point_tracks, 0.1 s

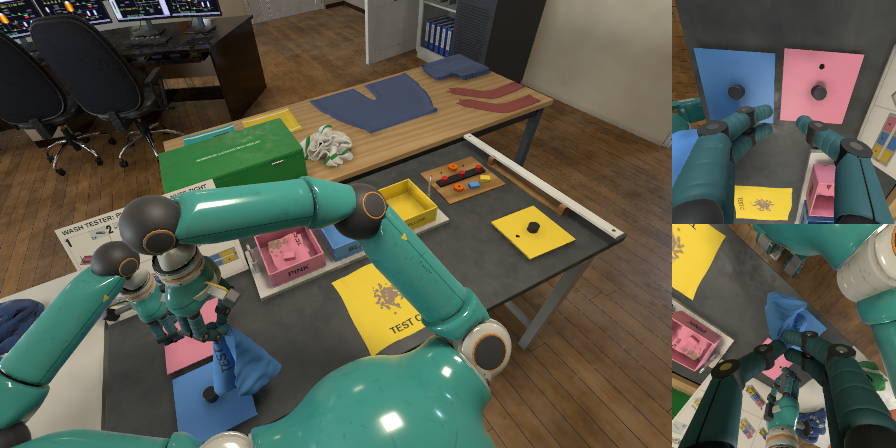R -197 166 571, 9 70 71, -37 68 -63, 0, tips 0 -7 143, 12 7 145, -12 7 145. L -363 229 760, 9 70 71, -43 -62 66, 26, tips 0 22 145, 12 -20 146, -12 -20 146. Base. Camera 850, -9 -70 -71
0: (190.3, 280.2, 0.486)
1: (221.4, 316.9, 0.577)
2: (214.4, 327.2, 0.564)
3: (0.000, -0.007, 0.143)
4: (0.012, 0.007, 0.145)
5: (-0.012, 0.007, 0.145)
10: (146.8, 296.2, 0.675)
11: (171.5, 317.3, 0.775)
12: (173.8, 334.0, 0.745)
13: (0.000, 0.022, 0.145)
14: (0.012, -0.020, 0.146)
15: (-0.012, -0.020, 0.146)
base: (0.000, 0.000, 0.000)

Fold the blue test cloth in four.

0: (189.7, 281.5, 0.485)
1: (220.9, 318.1, 0.576)
2: (213.8, 328.4, 0.563)
3: (0.000, -0.002, 0.141)
4: (0.012, 0.003, 0.143)
5: (-0.012, 0.003, 0.143)
10: (147.0, 296.2, 0.675)
11: (171.6, 317.2, 0.776)
12: (174.0, 334.1, 0.745)
14: (0.012, -0.021, 0.146)
15: (-0.012, -0.021, 0.146)
